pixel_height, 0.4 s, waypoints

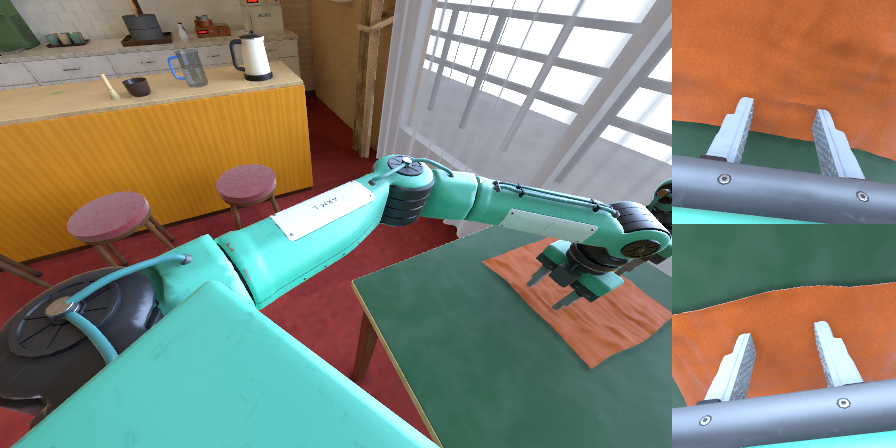R 665 501 351, 0 100 0, 40 -1 -91, 50. L 468 501 269, 0 100 0, 40 0 -92, 50. Base. Camera 532, 0 72 70, 100 0 0

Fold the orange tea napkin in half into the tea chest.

R600266013500500500500 L540295014500500500500 B500500500
